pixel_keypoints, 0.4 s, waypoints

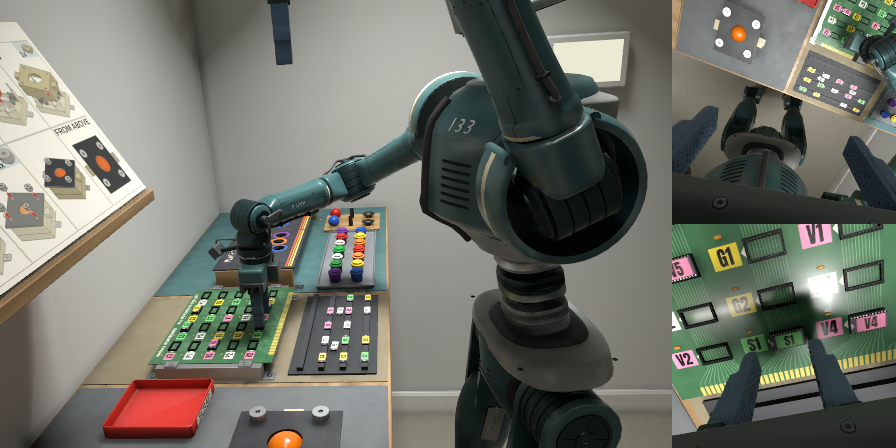R -150 182 1170, 6 94 34, 8 -34 94, 43. L -71 -236 795, 7 94 34, -7 -34 94, 110. Base. Camera 1482, -7 -94 -34

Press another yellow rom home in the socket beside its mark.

R472578423475678424479651428 L439119500
